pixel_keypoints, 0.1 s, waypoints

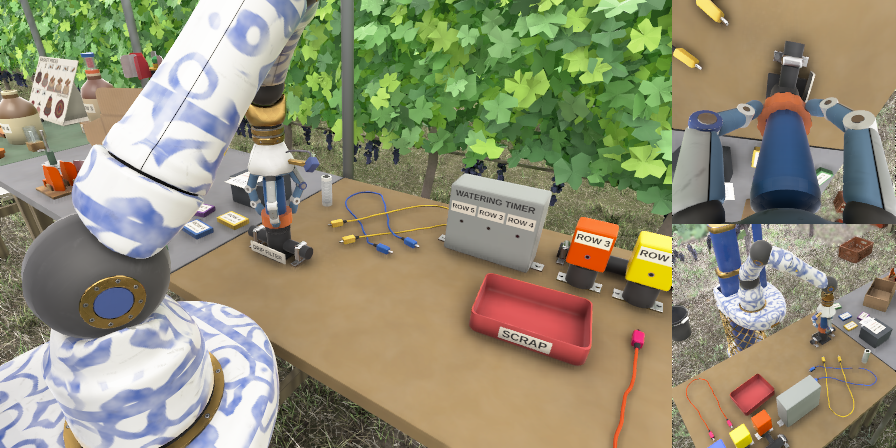R -121 -25 809, 2 88 48, -83 28 -47, 55, tips 0 -35 146, 32 18 146, -31 18 146. Base. Camera 462, -2 -88 -48

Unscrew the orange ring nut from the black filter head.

R434396499443469509436490488t500517495i479489492m521489492 B500500500
